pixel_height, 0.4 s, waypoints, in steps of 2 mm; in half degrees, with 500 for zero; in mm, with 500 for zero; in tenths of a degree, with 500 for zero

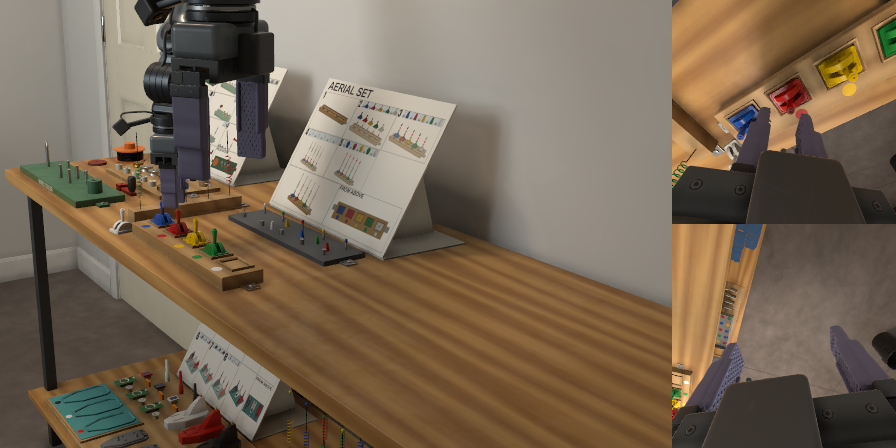R -102 168 784, 0 100 0, -40 0 -92, 94. L -287 401 1486, 0 100 0, -12 0 -99, 30. Base. Camera 1268, 1 29 96, 100 -2 0

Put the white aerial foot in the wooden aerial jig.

R223154550 L130190432500527501500 B500500500
